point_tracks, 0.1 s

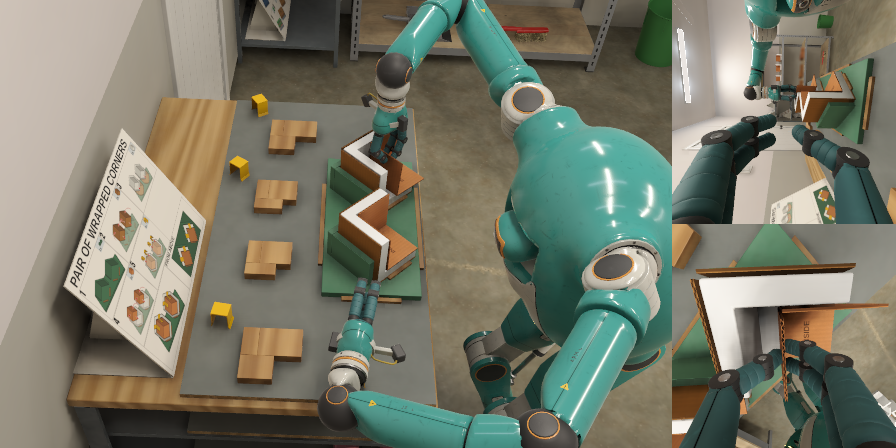R 114 -153 1680, -2 68 73, 72 -50 48, 0, tips 0 -8 144, 12 6 146, -12 6 146. L 55 121 1297, 20 -68 70, -7 71 70, 17, tips 0 17 145, 12 -16 146, -12 -16 147. Base. Camera 1228, 4 -70 -71
0: (389.0, 113.6, 1.592)
1: (382.2, 157.4, 1.675)
2: (388.2, 153.3, 1.685)
3: (0.000, -0.008, 0.144)
4: (0.012, 0.006, 0.146)
5: (-0.012, 0.006, 0.146)
10: (353.9, 347.0, 1.212)
11: (365.7, 299.0, 1.310)
12: (367.8, 285.6, 1.284)
13: (0.000, 0.017, 0.145)
14: (0.012, -0.016, 0.146)
15: (-0.012, -0.016, 0.147)
base: (0.000, 0.000, 0.000)

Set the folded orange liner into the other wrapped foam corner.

0: (389.2, 112.9, 1.592)
1: (382.4, 156.8, 1.675)
2: (388.4, 152.7, 1.684)
3: (0.000, -0.009, 0.144)
4: (0.012, 0.007, 0.146)
5: (-0.012, 0.007, 0.146)
10: (360.0, 325.4, 1.229)
11: (368.2, 282.9, 1.331)
12: (372.4, 272.2, 1.314)
13: (0.000, 0.013, 0.145)
14: (0.012, -0.012, 0.146)
15: (-0.012, -0.012, 0.147)
